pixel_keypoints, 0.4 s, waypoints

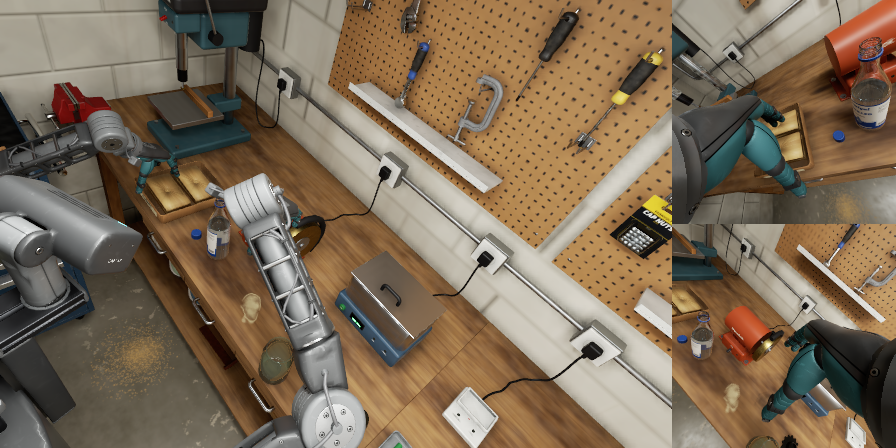R -143 19 832, -26 63 73, 49 -57 66, 96, tips 15 -12 123, 21 106 124, 4 106 125, -13 107 122. L -498 -122 1089, -24 68 69, -53 50 -68, 96, tips 15 12 123, 24 -105 124, 6 -106 125, -10 -40 66. Base. Camera 1002, 24 -67 -70

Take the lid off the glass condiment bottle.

R440461510413538513446491510 L322385507307451506341425506t500496501i499504501m500502500r500500500
